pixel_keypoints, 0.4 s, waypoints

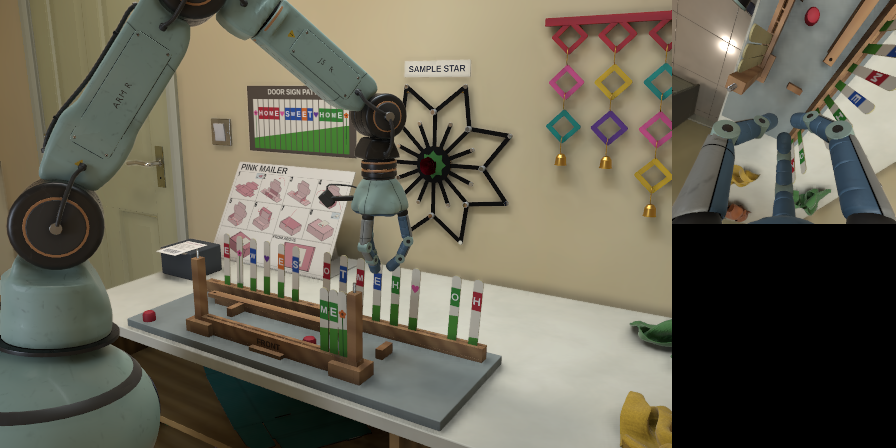R 77 67 1057, 3 97 23, 57 -20 79, 18, tips 0 -17 146, 15 9 147, -15 9 147. Base. Camera 522, -2 -97 -24

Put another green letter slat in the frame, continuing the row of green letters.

R617464528611568527621557530t500500500i500500500m500500500 B500500500
